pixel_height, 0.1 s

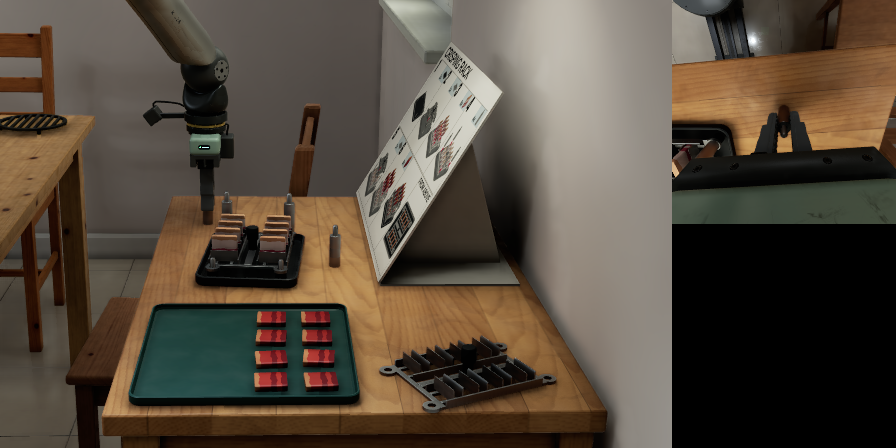R -203 525 1690, 0 100 0, -6 0 100, 15. Base. Camera 564, 1 31 95, 100 -2 0

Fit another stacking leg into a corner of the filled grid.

R205191057500500500485 B500500500
